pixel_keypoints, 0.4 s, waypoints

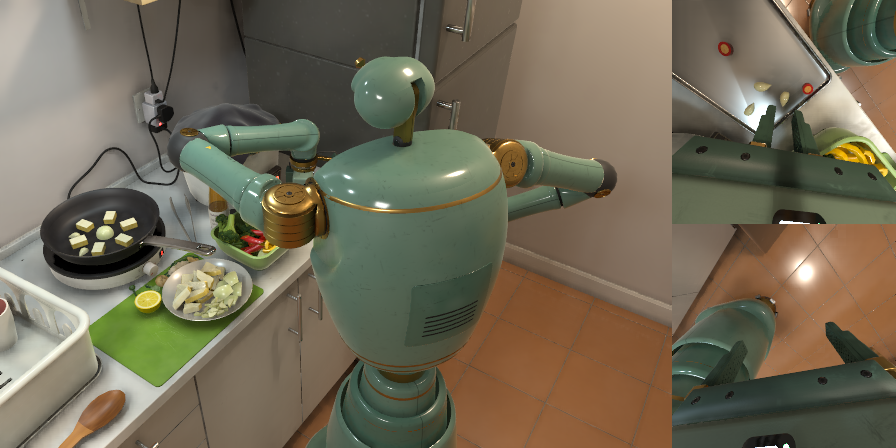R 374 148 1703, -1 79 61, 91 -24 33, 110. L -83 -49 1597, -2 79 61, -4 61 -79, 24. Base. Camera 1869, 1 -79 -61

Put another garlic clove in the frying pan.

R638528500 L468418504469483504469468504 B500500500
